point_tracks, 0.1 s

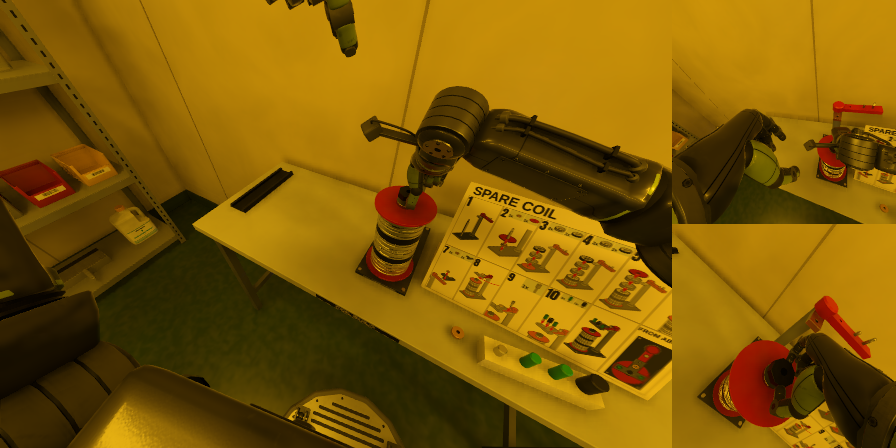R 163 -57 486, 0 71 71, 35 -66 66, 23, tips 16 20 107, 17 71 108, 6 45 63, -10 43 56, -22 42 50. L 4 -180 205, 36 56 75, 13 76 -64, 29, tips 15 -16 125, 15 -77 125, 6 -43 74, -10 -41 66, -21 -39 60. Base. Head 17 45. Camera 569, 0 -70 -71
0: (425.9, 143.8, 0.401)
1: (408.6, 202.6, 0.472)
2: (411.1, 191.0, 0.500)
3: (0.016, 0.020, 0.107)
4: (0.017, 0.071, 0.108)
5: (0.006, 0.045, 0.063)
6: (-0.010, 0.043, 0.056)
7: (-0.022, 0.042, 0.050)
10: (260.2, -256.0, 0.116)
11: (343.8, 32.1, 0.190)
12: (335.8, 21.5, 0.221)
13: (0.015, -0.016, 0.125)
14: (0.015, -0.077, 0.125)
15: (0.006, -0.043, 0.074)
16: (-0.010, -0.041, 0.066)
17: (-0.021, -0.039, 0.060)
base: (0.000, 0.000, 0.000)
head: (0.302, 0.792)

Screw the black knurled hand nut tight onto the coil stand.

0: (426.0, 143.5, 0.402)
1: (407.2, 199.5, 0.479)
2: (412.5, 193.3, 0.495)
3: (0.017, 0.029, 0.105)
4: (0.018, 0.063, 0.105)
5: (0.006, 0.044, 0.063)
6: (-0.010, 0.044, 0.056)
10: (260.8, -253.7, 0.117)
11: (343.8, 32.7, 0.190)
12: (335.8, 21.9, 0.222)
17: (-0.021, -0.039, 0.059)
